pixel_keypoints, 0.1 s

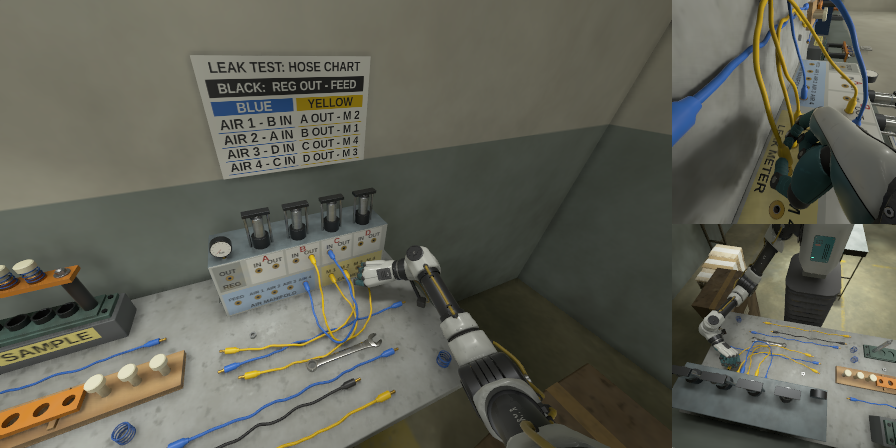R 89 176 832, -37 10 92, -90 19 -38, 4, tips 19 34 106, 19 59 108, 6 45 62, -11 43 56, -22 42 51. Base. Head -22 33. Camera 1498, 0 -83 -56

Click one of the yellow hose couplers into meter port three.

R544579509527573506523574510t501509494i502489494m500500500r500500500l501500500 B500500500
